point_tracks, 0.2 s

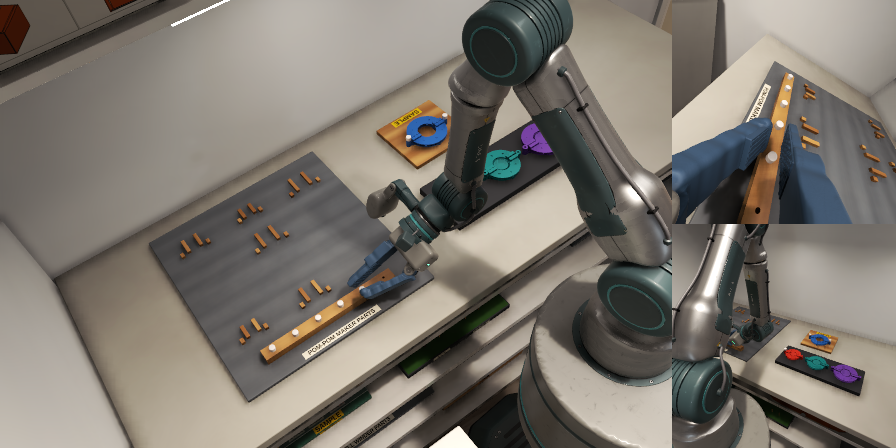R 40 109 1200, -72 66 20, -57 -74 36, 15. Base. Camera 1074, -11 -61 -78
0: (405.1, 239.4, 1.175)
1: (362.5, 289.2, 1.193)
2: (351.3, 274.5, 1.206)
base: (0.000, 0.000, 0.000)

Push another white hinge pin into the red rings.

0: (403.0, 240.5, 1.182)
1: (360.7, 290.1, 1.200)
2: (349.6, 275.5, 1.213)
